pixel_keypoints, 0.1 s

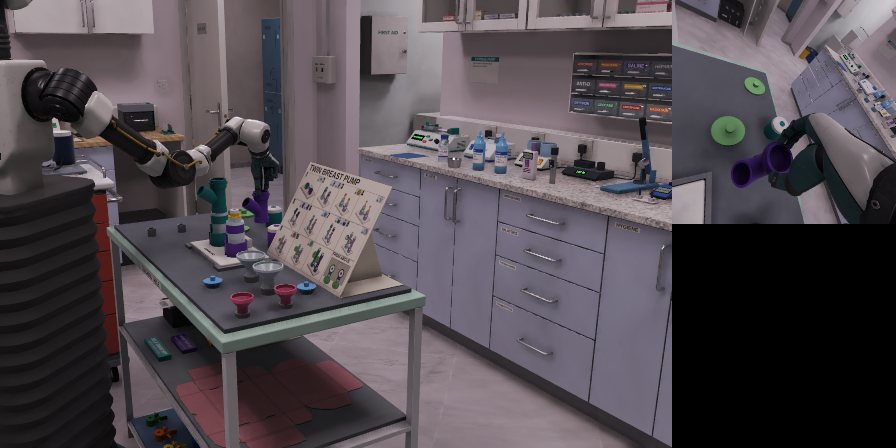R -240 -109 2149, -1 96 27, 13 -27 96, 43, tips 15 16 124, 23 73 125, 6 75 126, -9 41 58, -22 41 52. Base. Camera 613, 0 -97 -26

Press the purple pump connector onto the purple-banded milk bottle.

R425375483423434488427429482t502528493i499486497m500484495r499501499l500500500 B500500500
